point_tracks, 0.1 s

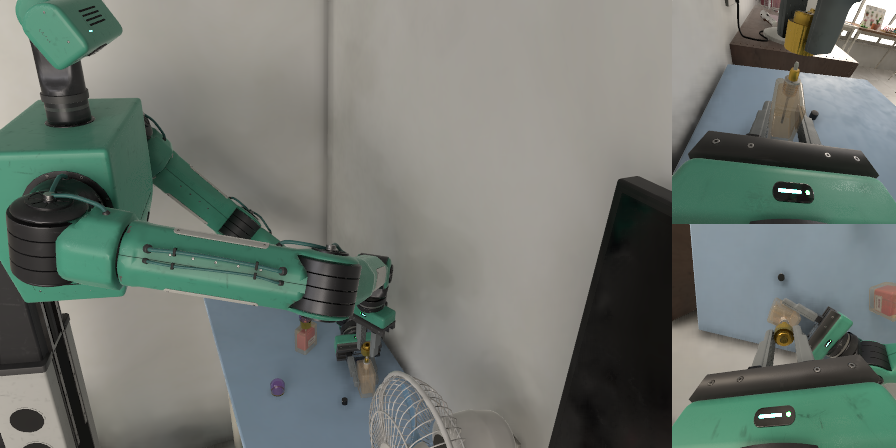R 73 285 1297, -2 88 47, -74 -33 59, 27. L 71 372 1342, 18 67 -72, -98 7 -17, 36. Base. Camera 975, 1 -89 -46
0: (369.4, 303.6, 1.241)
1: (374.6, 350.8, 1.283)
2: (358.9, 341.4, 1.311)
10: (354.7, 337.4, 1.429)
11: (353.4, 379.8, 1.338)
12: (376.1, 377.0, 1.347)
base: (0.000, 0.000, 0.000)

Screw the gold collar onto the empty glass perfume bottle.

0: (369.1, 309.4, 1.249)
1: (372.4, 354.9, 1.295)
2: (360.6, 347.7, 1.316)
10: (354.7, 337.7, 1.429)
11: (355.3, 379.9, 1.339)
12: (374.0, 377.7, 1.347)
